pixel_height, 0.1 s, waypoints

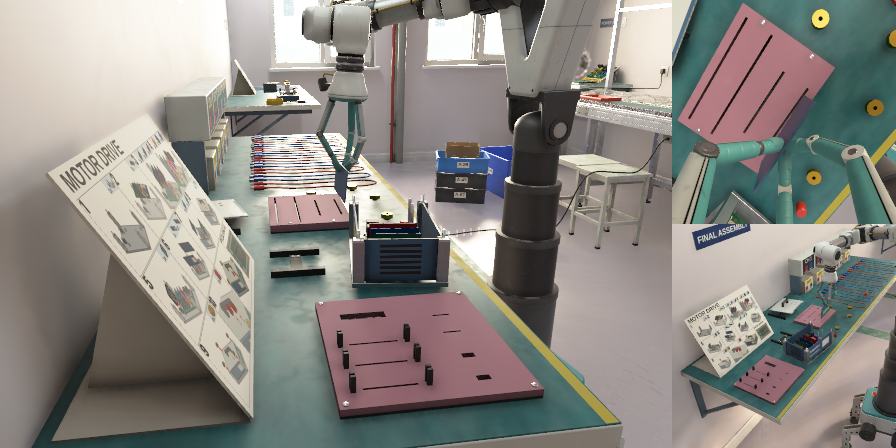R 11 252 1135, -8 100 -1, 97 8 21, 0, tips 0 -6 198, 2 4 198, -4 4 198. Base. Camera 361, 0 32 95, 100 1 0

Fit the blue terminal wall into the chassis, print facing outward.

R350160131504468498554t500532485i464477476m537477476 B500500500
